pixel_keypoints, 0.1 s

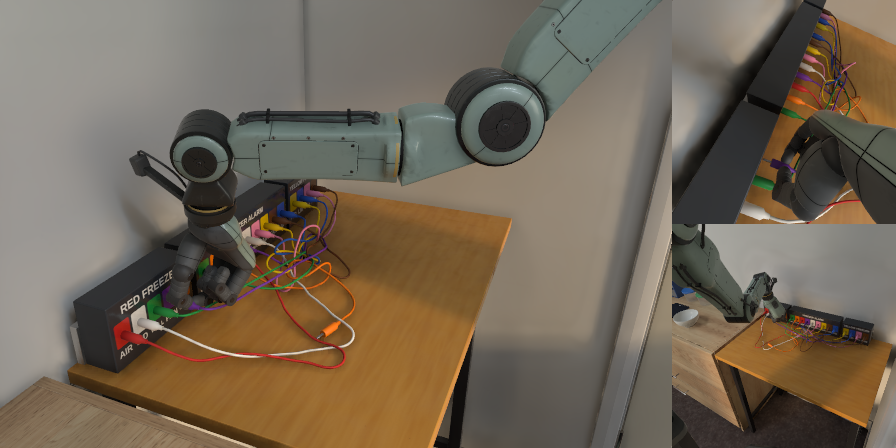R -209 123 817, -40 91 8, 44 11 89, 0, tips 22 43 129, 25 67 131, 8 55 75, -13 52 68. Camera 494, 0 -91 -41

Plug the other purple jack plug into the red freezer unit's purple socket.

R382512502346626502356626502t501505499i501495497m500500499r500500500
